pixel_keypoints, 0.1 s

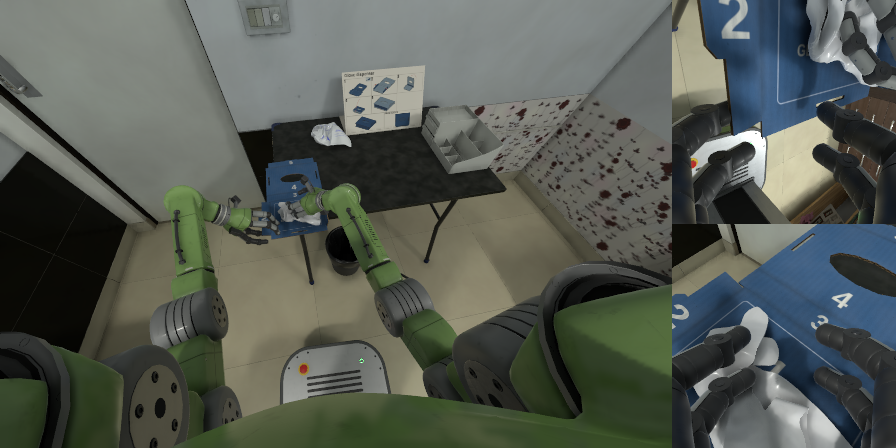R -138 -79 818, -65 -4 76, 59 -66 46, 46, tips 18 -31 146, 18 31 146, -18 31 146, -18 -31 147. L -219 27 750, 64 32 70, 75 -48 -46, 51, tips 18 31 147, 18 -37 148, -18 -30 147, -18 31 147. Base. Head -7 56. Camera 1416, 0 -56 -83

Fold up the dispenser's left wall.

R480468513456479514468462512t500500500i500500500m500500500r500499501 L402487485441501499429513487t500500500i500507499m500501500 B500500500 E501500
